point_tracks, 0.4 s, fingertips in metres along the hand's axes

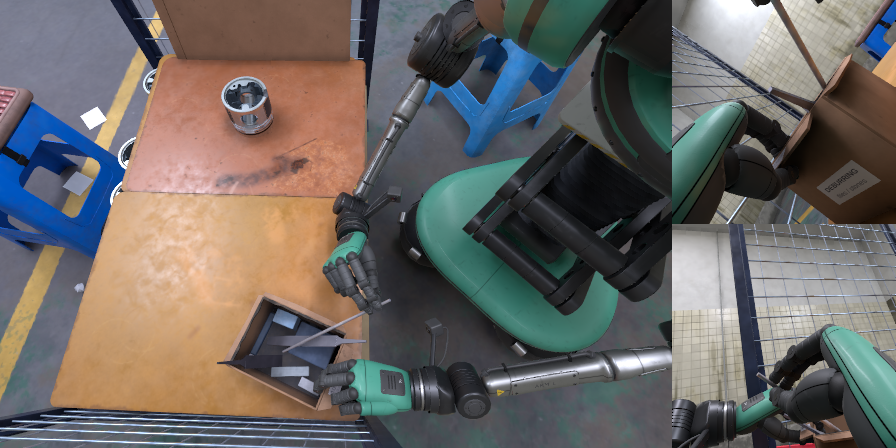R 60 127 543, 36 88 -30, -53 -7 -85, 1, tips 16 39 124, 23 54 125, 7 54 125, -10 43 56, -22 42 51. L -14 272 569, -75 42 50, 66 51 56, 5, tips 15 -37 124, 24 -54 125, 6 -60 125, -10 -43 56, -22 -42 51. Camera 1092, -1 -37 -93
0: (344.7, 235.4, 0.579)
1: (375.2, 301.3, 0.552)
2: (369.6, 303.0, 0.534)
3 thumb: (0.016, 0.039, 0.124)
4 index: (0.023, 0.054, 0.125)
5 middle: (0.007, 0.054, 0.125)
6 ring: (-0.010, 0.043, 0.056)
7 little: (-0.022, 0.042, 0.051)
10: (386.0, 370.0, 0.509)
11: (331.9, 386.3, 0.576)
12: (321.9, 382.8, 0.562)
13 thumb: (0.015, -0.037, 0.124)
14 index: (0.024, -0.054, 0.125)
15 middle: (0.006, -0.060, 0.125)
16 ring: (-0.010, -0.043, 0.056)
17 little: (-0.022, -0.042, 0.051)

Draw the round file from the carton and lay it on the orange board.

0: (346.7, 234.4, 0.577)
1: (377.5, 300.4, 0.549)
2: (372.1, 301.9, 0.532)
3 thumb: (0.016, 0.049, 0.120)
4 index: (0.022, 0.048, 0.123)
5 middle: (0.006, 0.049, 0.123)
7 little: (-0.022, 0.042, 0.050)
10: (386.2, 370.1, 0.509)
11: (330.9, 386.0, 0.575)
12: (323.0, 383.2, 0.564)
13 thumb: (0.018, -0.047, 0.121)
14 index: (0.023, -0.050, 0.123)
15 middle: (0.006, -0.053, 0.122)
17 little: (-0.021, -0.042, 0.050)
